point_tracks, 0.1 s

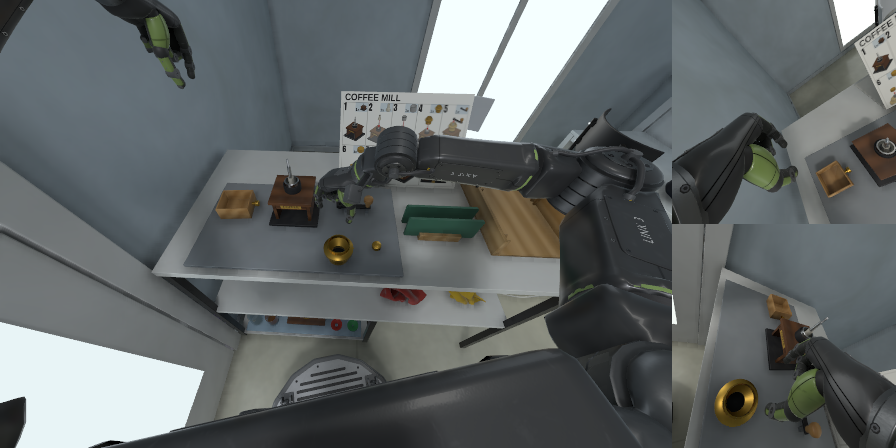R -4 -31 544, -4 63 78, -83 -45 33, 46, tips 15 5 125, 15 89 126, 6 44 74, -10 41 66, -21 39 60. L -301 -295 445, 0 63 78, 0 78 -63, 19, tips 15 -23 124, 15 -71 125, 6 -44 74, -10 -40 66, -21 -39 60. Base. Camera 560, 0 -62 -78
0: (335.0, 170.0, 0.450)
1: (344.7, 216.2, 0.533)
2: (322.1, 204.3, 0.554)
3: (0.015, 0.005, 0.125)
4: (0.015, 0.089, 0.126)
5: (0.006, 0.044, 0.074)
6: (-0.010, 0.041, 0.066)
7: (-0.021, 0.039, 0.060)
10: (143.5, -12.8, 0.352)
11: (179.5, 78.2, 0.433)
12: (187.7, 71.2, 0.457)
13: (0.015, -0.023, 0.124)
14: (0.015, -0.071, 0.125)
15: (0.006, -0.044, 0.074)
16: (-0.010, -0.040, 0.066)
17: (-0.021, -0.039, 0.060)
base: (0.000, 0.000, 0.000)

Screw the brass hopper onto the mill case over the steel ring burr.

0: (337.8, 188.3, 0.447)
1: (349.1, 230.4, 0.532)
2: (324.7, 220.1, 0.551)
3: (0.015, 0.005, 0.124)
5: (0.006, 0.044, 0.073)
10: (143.4, -12.8, 0.352)
11: (179.5, 78.1, 0.433)
12: (187.7, 71.2, 0.457)
13: (0.015, -0.024, 0.124)
15: (0.006, -0.043, 0.074)
